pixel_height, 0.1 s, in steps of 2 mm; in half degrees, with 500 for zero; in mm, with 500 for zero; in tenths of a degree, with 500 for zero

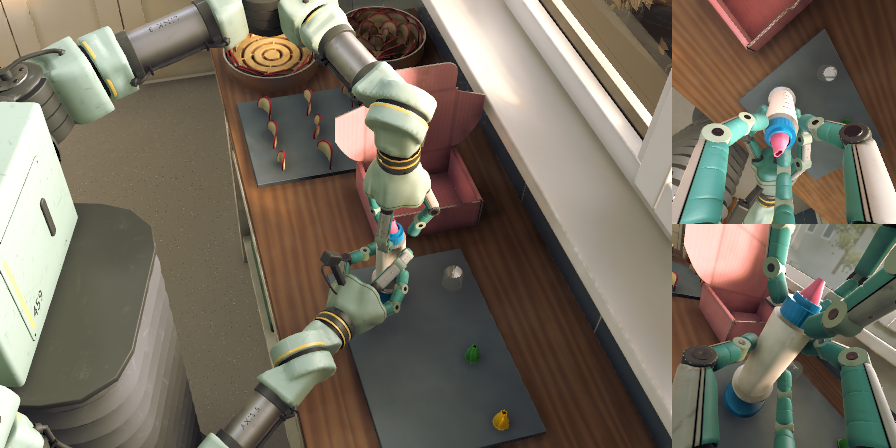R 98 978 799, 59 6 81, 81 0 -59, 48, tips 0 -41 147, 24 15 145, -24 14 145. L 94 915 811, 3 100 3, 99 -3 12, 40, tips 0 28 147, 25 -14 147, -24 -14 146. Base. Camera 1839, 0 74 67, 100 -1 0

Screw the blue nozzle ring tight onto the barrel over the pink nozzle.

R394261431500500500485t500523494i496485496m501487498 L392229462498422498501t500500500i500500500m500500500 B500500500
